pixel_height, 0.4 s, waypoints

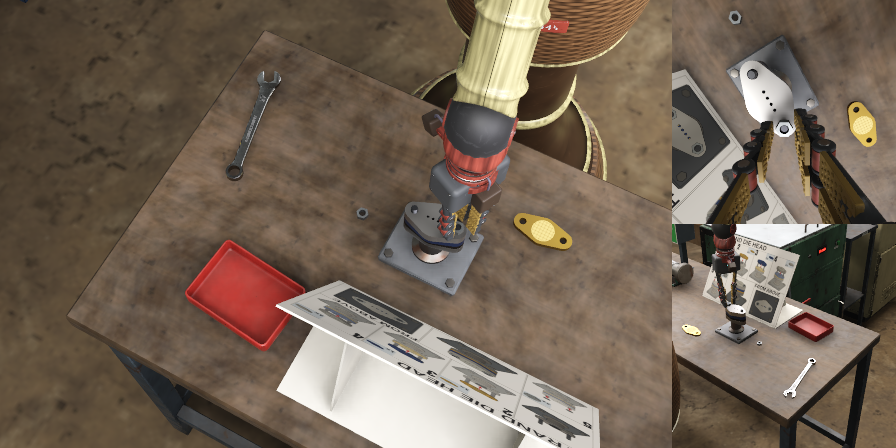R 144 1222 562, 0 100 0, 83 -1 56, 24. Camera 1356, -2 91 42, 100 2 0

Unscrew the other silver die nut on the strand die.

R457222134500608500500
